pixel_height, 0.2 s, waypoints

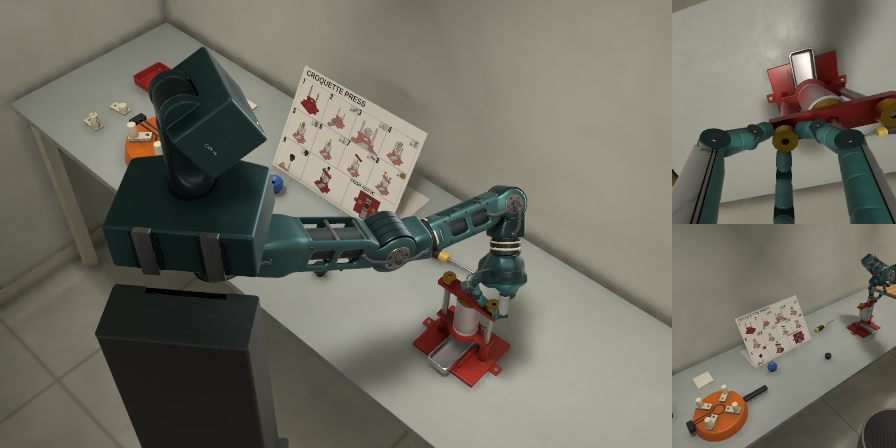R 314 1325 997, 0 100 0, -3 0 100, 28, tips 0 -22 152, 20 12 152, -18 11 152. Base. Camera 1537, -1 73 68, 100 1 0

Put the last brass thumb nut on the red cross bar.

R494304212500500500510t500495501i504502500m496503500 B500500500
